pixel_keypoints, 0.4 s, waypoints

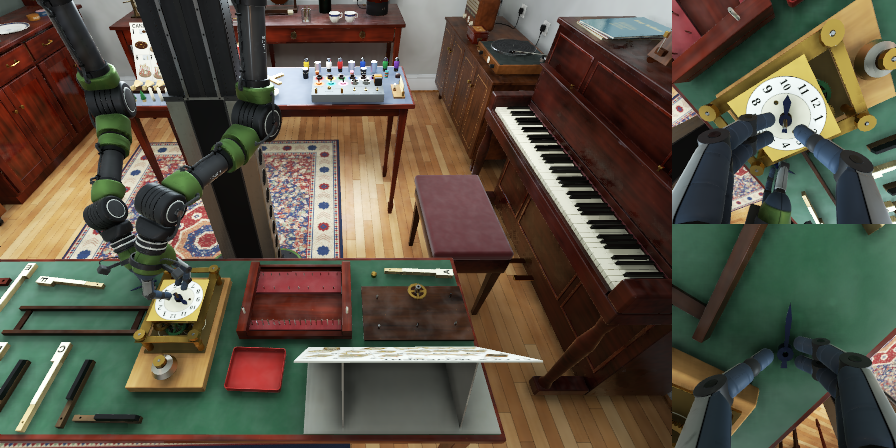R -539 166 1023, -2 69 73, -64 -56 52, 22, tips 0 -20 145, 12 19 146, -12 19 146. L -389 155 851, 4 68 73, -59 61 -53, 20, tips 0 19 145, 12 -18 146, -12 -18 147. Base. Camera 1655, -1 -71 -71

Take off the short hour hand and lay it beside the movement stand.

R297546500317594498311576502t500499500i500500500m500500500 L317551502330606499346585504t500500500i500500500m500500500 B500500500
